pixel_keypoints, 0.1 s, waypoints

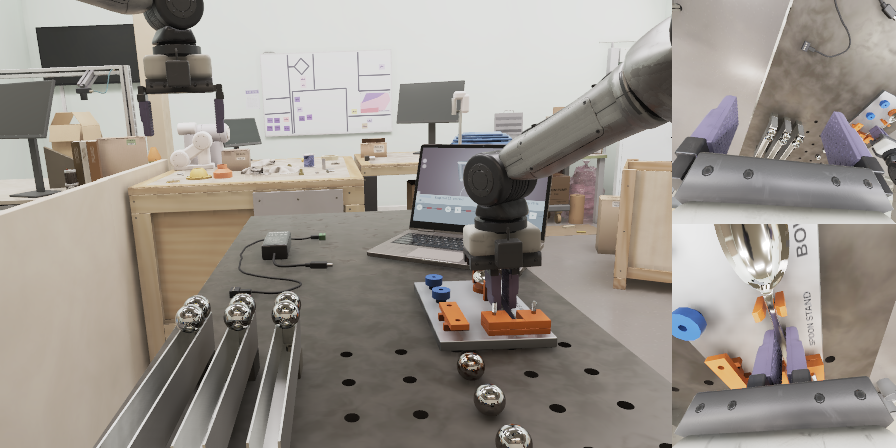R 237 104 740, 8 97 22, 100 -7 -6, 10. L -232 -150 795, 4 97 22, 97 -9 22, 94. Base. Camera 1262, -4 -97 -22

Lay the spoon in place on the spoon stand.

R662485500649609501678606499 L341231500 B501500500
